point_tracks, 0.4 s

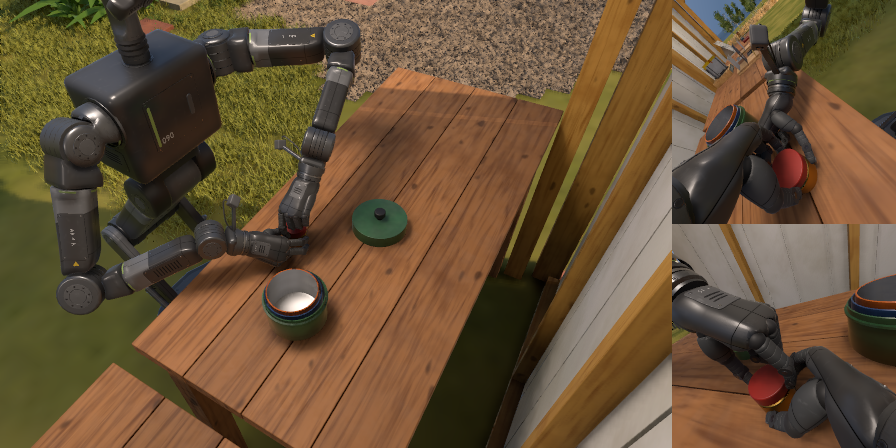R -107 34 1225, 46 -14 88, 84 38 -38, 49, tips 16 12 124, 24 77 126, 6 76 125, -10 43 56, -22 42 51. L -104 6 1208, 2 68 73, 52 -63 57, 34, tips 15 -13 124, 16 -78 125, 6 -46 62, -10 -43 56, -22 -42 51. Base. Camera 1792, -3 -68 -73
0: (265.9, 244.9, 1.120)
1: (282.5, 231.2, 1.238)
2: (304.4, 241.7, 1.212)
3: (0.016, 0.012, 0.124)
4: (0.024, 0.077, 0.126)
5: (0.006, 0.076, 0.125)
6: (-0.010, 0.043, 0.056)
7: (-0.022, 0.042, 0.051)
10: (289.6, 190.8, 1.120)
11: (299.9, 218.7, 1.224)
12: (287.7, 232.4, 1.192)
13: (0.015, -0.013, 0.124)
14: (0.016, -0.078, 0.125)
15: (0.006, -0.046, 0.062)
16: (-0.010, -0.043, 0.056)
17: (-0.022, -0.042, 0.051)
base: (0.000, 0.000, 0.000)

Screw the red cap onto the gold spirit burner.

0: (265.7, 245.0, 1.119)
1: (284.6, 232.3, 1.235)
2: (301.8, 240.5, 1.214)
3: (0.020, 0.057, 0.110)
4: (0.022, 0.055, 0.120)
5: (0.006, 0.056, 0.119)
6: (-0.011, 0.043, 0.056)
7: (-0.022, 0.041, 0.051)
10: (289.6, 190.9, 1.120)
11: (298.8, 220.8, 1.218)
12: (288.8, 230.2, 1.197)
13: (0.018, -0.045, 0.117)
14: (0.019, -0.050, 0.118)
16: (-0.011, -0.043, 0.056)
17: (-0.021, -0.042, 0.051)
